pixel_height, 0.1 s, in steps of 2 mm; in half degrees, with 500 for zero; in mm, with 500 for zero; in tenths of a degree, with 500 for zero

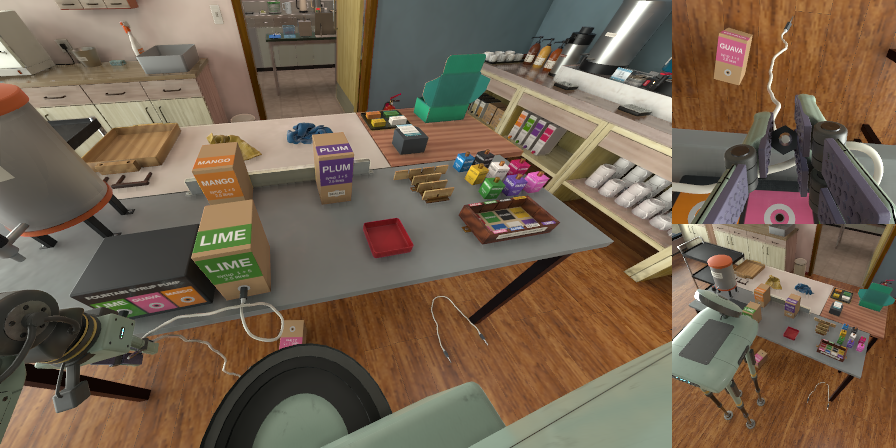R -384 498 116, -4 99 13, -96 0 -29, 15. Base. Camera 1346, 0 74 68, 100 0 0

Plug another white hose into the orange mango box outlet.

R142349424500500500485
